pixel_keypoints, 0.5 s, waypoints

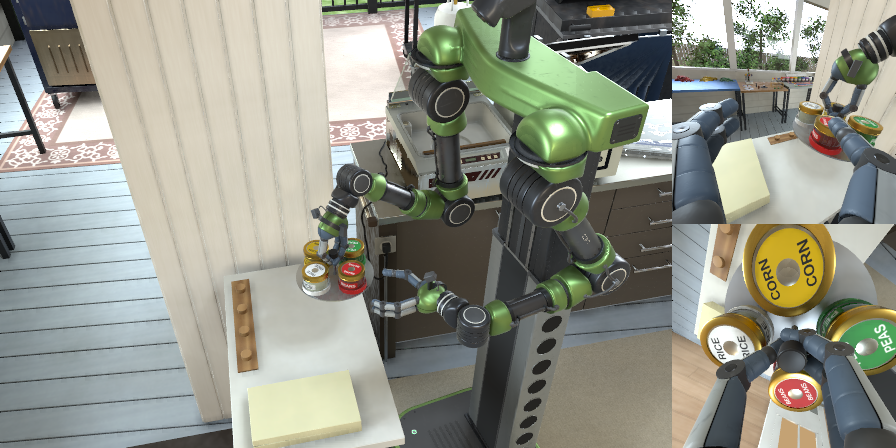R -13 98 1732, -5 84 55, 71 -36 61, 0, tips 0 -2 143, 12 5 144, -12 3 144. L 114 158 1550, -96 -13 24, 27 -62 74, 100, tips 0 59 145, 12 -57 147, -12 -58 147. Base. Camera 2336, -5 -77 -63

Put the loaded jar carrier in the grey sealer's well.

R496496498492554498497549498t500521485i500486493m500482490 L595607500551570501540624498t500500500i500500500m500500500 B498497478
